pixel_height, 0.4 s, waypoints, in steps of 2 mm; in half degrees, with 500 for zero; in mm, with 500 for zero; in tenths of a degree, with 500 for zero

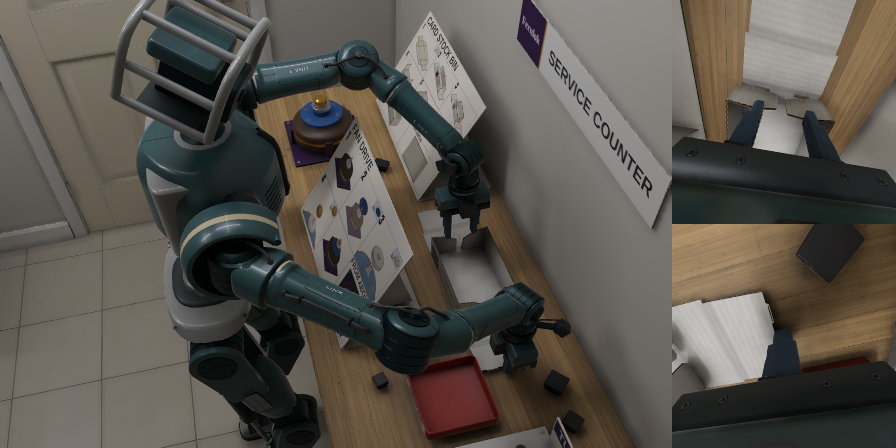R 282 1274 761, 1 100 -2, 20 -2 -98, 0. L 219 1220 1085, 2 100 -6, 98 -1 20, 49. Base. Camera 2153, -4 74 67, 100 5 0

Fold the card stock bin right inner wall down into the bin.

R509347461501500500501 L458232460500500502502 B499500500
